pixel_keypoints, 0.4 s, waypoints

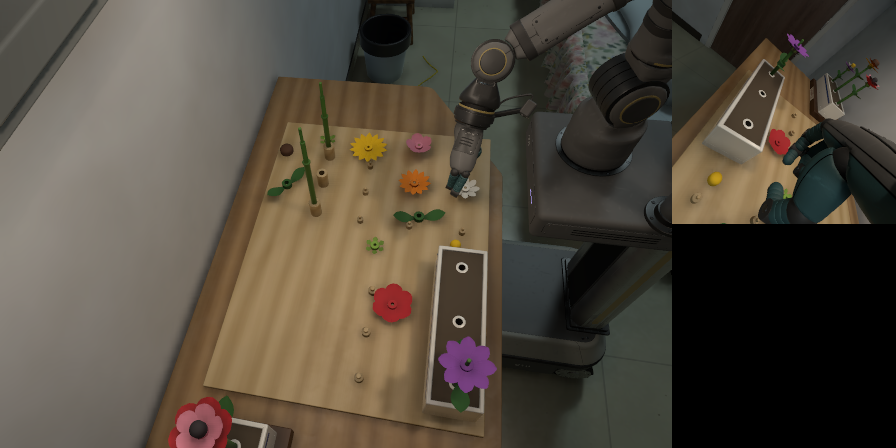R 223 -71 850, 8 52 85, -46 78 -43, 13, tips 14 21 90, 14 58 92, 6 37 62. Base. Camera 878, -7 -53 -85

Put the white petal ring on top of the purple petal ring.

R640366672630414654629435651i500500500m500500500 B500500500
